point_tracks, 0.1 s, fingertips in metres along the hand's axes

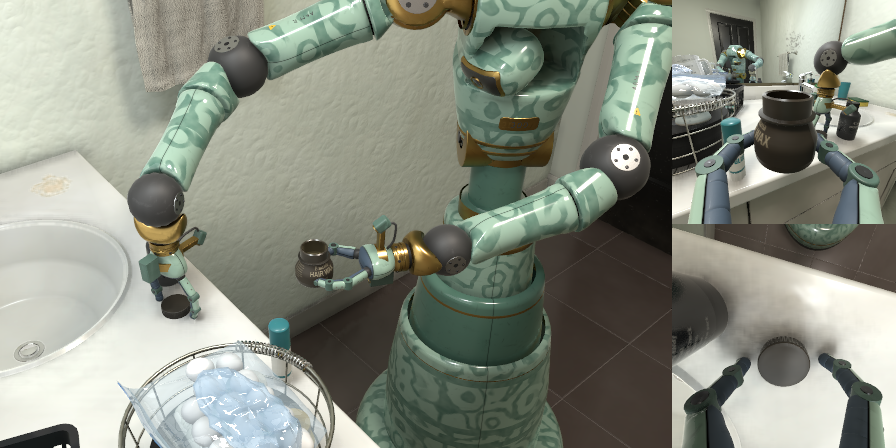R -221 110 941, 0 81 58, 84 32 -45, 53, tips 0 -32 97, 0 32 97. L -23 57 848, -97 14 -21, -25 -54 81, 38, tips 0 26 96, 0 -23 96. Camera 644, 0 -82 -58
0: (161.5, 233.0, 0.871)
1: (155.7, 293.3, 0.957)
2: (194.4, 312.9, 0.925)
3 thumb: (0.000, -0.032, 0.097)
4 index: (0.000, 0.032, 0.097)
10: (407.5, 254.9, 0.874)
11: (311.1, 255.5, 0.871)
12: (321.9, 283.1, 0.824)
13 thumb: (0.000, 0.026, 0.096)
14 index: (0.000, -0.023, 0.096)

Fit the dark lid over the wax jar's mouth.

0: (161.4, 232.8, 0.870)
1: (158.7, 294.7, 0.954)
2: (191.1, 311.1, 0.927)
3 thumb: (0.000, -0.021, 0.097)
4 index: (0.000, 0.021, 0.097)
10: (407.5, 255.0, 0.873)
11: (312.4, 258.9, 0.865)
12: (320.5, 279.6, 0.830)
13 thumb: (0.000, -0.007, 0.081)
14 index: (0.000, 0.021, 0.065)
